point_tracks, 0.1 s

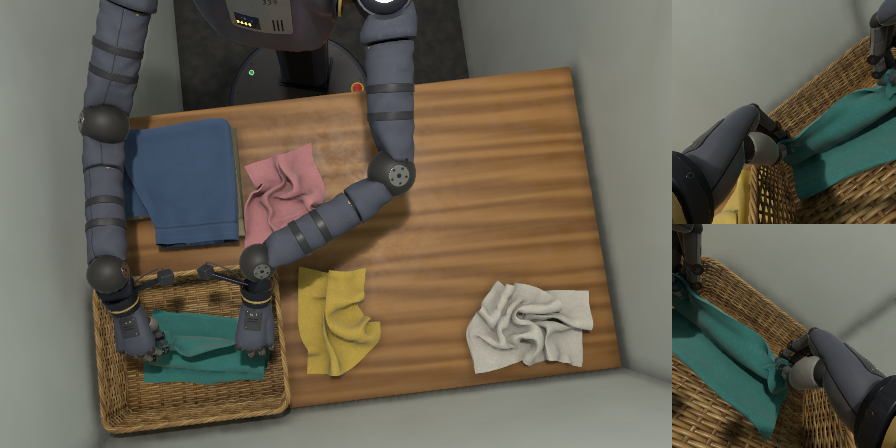R -379 257 1060, 10 36 93, 16 91 -37, 0, tips 19 49 121, 23 62 127, 4 55 126, -12 48 121, -28 51 109. L -187 256 1052, -9 47 88, 6 -87 48, 0, tips 16 -40 125, 22 -54 127, 4 -47 126, -13 -47 121, -28 -49 109. Base. Camera 1169, 0 -10 -100
0: (134.4, 332.5, 0.948)
1: (160.7, 336.4, 1.063)
2: (161.0, 345.6, 1.056)
3: (0.019, 0.049, 0.121)
4: (0.023, 0.062, 0.127)
5: (0.004, 0.055, 0.126)
6: (-0.012, 0.048, 0.121)
7: (-0.028, 0.051, 0.109)
10: (244.2, 325.5, 0.947)
11: (249.1, 337.1, 1.057)
12: (247.7, 346.3, 1.047)
13: (0.016, -0.040, 0.125)
14: (0.022, -0.054, 0.127)
15: (0.004, -0.047, 0.126)
16: (-0.013, -0.047, 0.121)
17: (-0.028, -0.049, 0.109)
base: (0.000, 0.000, 0.000)

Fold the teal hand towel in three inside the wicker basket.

0: (136.8, 328.1, 0.961)
1: (162.8, 330.9, 1.076)
2: (163.2, 340.0, 1.069)
3: (0.021, 0.080, 0.100)
4: (0.019, 0.031, 0.112)
5: (0.005, 0.041, 0.119)
10: (244.9, 320.5, 0.960)
11: (250.8, 331.0, 1.071)
12: (249.5, 340.2, 1.062)
13: (0.022, -0.087, 0.096)
14: (0.018, -0.025, 0.111)
15: (0.006, -0.034, 0.117)
